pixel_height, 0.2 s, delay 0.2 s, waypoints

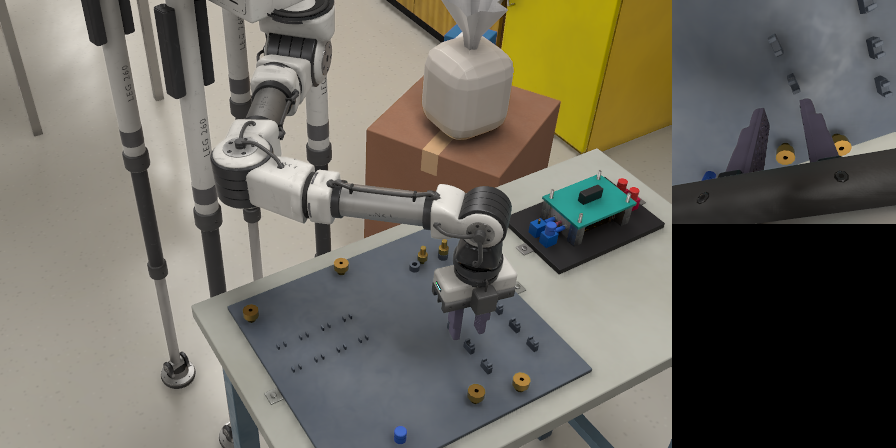R 195 971 858, 0 100 1, 95 0 30, 30. Base. Camera 1038, 0 66 75, 100 0 0

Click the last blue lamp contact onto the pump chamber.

R448351066499505500500 B501500500
